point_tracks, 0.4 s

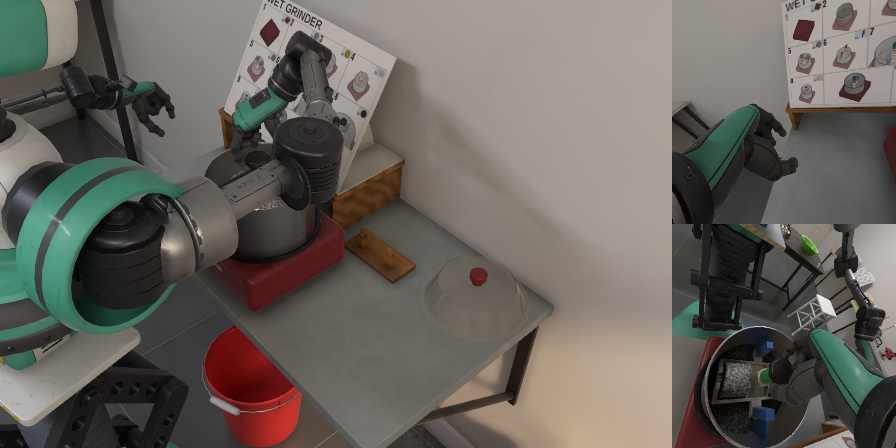R -146 -123 1318, -1 74 67, -96 18 -22, 28, tips 15 17 124, 15 77 125, 7 43 74, -10 40 66, -21 40 59. L -369 -220 1530, 42 63 66, -29 78 -56, 24, tips 15 -20 124, 15 -74 125, 6 -43 74, -10 -41 66, -21 -39 60. Base. Camera 1050, 0 -75 -67
0: (252.5, 101.8, 1.238)
1: (269.4, 155.1, 1.324)
2: (243.8, 159.1, 1.313)
3: (0.015, 0.017, 0.124)
4: (0.015, 0.077, 0.125)
5: (0.007, 0.043, 0.074)
6: (-0.010, 0.040, 0.066)
7: (-0.021, 0.040, 0.059)
10: (130.6, 78.9, 1.452)
11: (159.8, 128.4, 1.518)
12: (168.4, 114.2, 1.543)
13: (0.015, -0.020, 0.124)
14: (0.015, -0.074, 0.125)
15: (0.006, -0.043, 0.074)
16: (-0.010, -0.041, 0.066)
17: (-0.021, -0.039, 0.060)
base: (0.000, 0.000, 0.000)

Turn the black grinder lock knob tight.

0: (251.9, 100.3, 1.237)
1: (263.9, 153.8, 1.322)
2: (249.3, 158.0, 1.312)
3: (0.016, 0.039, 0.120)
4: (0.017, 0.054, 0.120)
5: (0.007, 0.043, 0.072)
6: (-0.010, 0.040, 0.064)
7: (-0.021, 0.040, 0.058)
10: (130.4, 78.8, 1.451)
11: (159.7, 128.3, 1.518)
12: (168.3, 114.1, 1.543)
